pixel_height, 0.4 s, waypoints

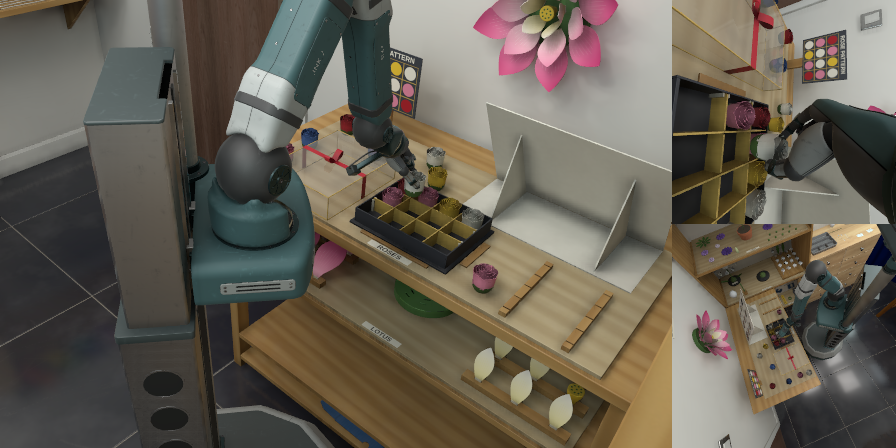R 207 732 1180, 59 81 1, 1 -2 100, 24, tips 15 20 124, 15 74 125, 6 43 69. Base. Camera 859, 3 59 80, 100 -5 0

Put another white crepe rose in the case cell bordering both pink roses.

R411199071499502500485t500502500i500497500m500500501 B500500500
